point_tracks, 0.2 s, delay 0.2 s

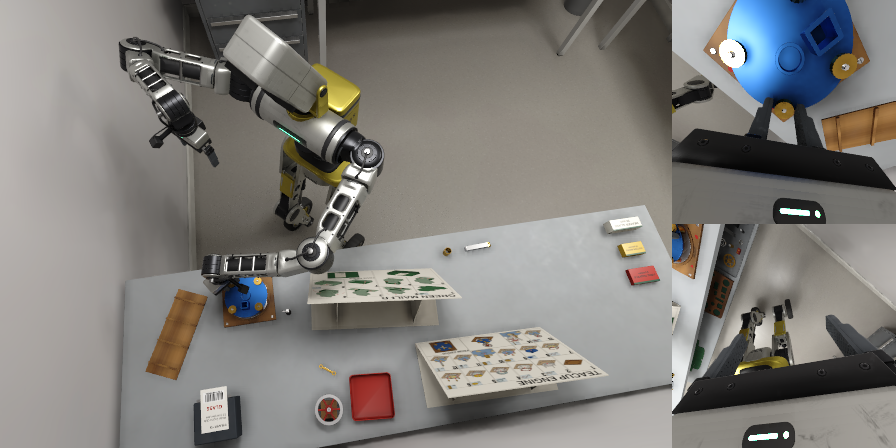R -398 -211 1147, -2 36 93, -80 -56 20, 110. L -339 192 1274, -2 35 93, -72 65 -26, 31. Base. Camera 1329, 2 -36 -93
0: (184.8, 126.4, 1.036)
1: (215.3, 162.5, 1.134)
2: (182.7, 139.2, 1.161)
10: (221.1, 273.6, 1.162)
11: (224.2, 287.7, 1.268)
12: (236.6, 276.9, 1.281)
base: (0.000, 0.000, 0.000)

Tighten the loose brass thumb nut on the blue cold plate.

0: (184.8, 126.5, 1.036)
1: (215.3, 162.6, 1.134)
2: (182.8, 139.3, 1.161)
10: (221.1, 273.7, 1.162)
11: (226.3, 286.3, 1.270)
12: (234.7, 278.4, 1.279)
